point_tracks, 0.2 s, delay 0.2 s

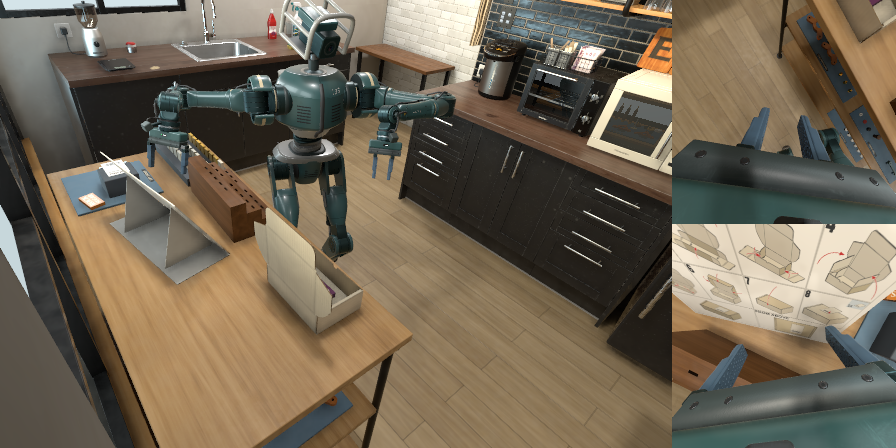R -563 -190 1309, -17 94 29, -96 -22 16, 110. L 159 -170 1378, -10 97 22, -99 -11 4, 40. Base. Camera 875, 7 -80 -60
0: (167.8, 129.7, 1.274)
1: (183.9, 169.9, 1.298)
2: (149.2, 162.2, 1.320)
10: (384.8, 140.0, 1.352)
11: (371.8, 173.8, 1.379)
12: (388.9, 175.7, 1.377)
base: (0.000, 0.000, 0.000)

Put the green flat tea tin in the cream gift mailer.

0: (167.7, 129.7, 1.274)
1: (183.8, 169.9, 1.298)
2: (149.1, 162.3, 1.320)
10: (384.7, 139.9, 1.352)
11: (371.6, 173.7, 1.379)
12: (388.8, 175.6, 1.377)
base: (-0.116, -0.044, -0.005)
